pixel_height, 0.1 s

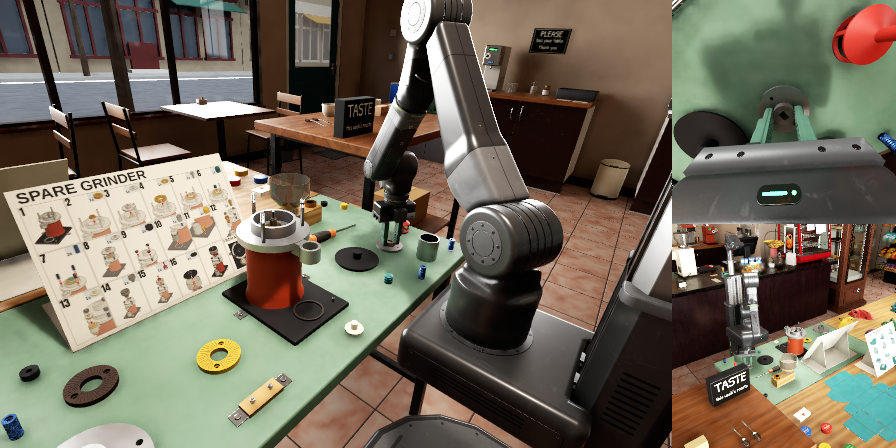R 184 494 941, 0 100 0, 94 0 35, 29. Base. Camera 515, 2 43 90, 100 -5 0

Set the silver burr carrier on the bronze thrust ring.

R390235035500500500471 B500500500
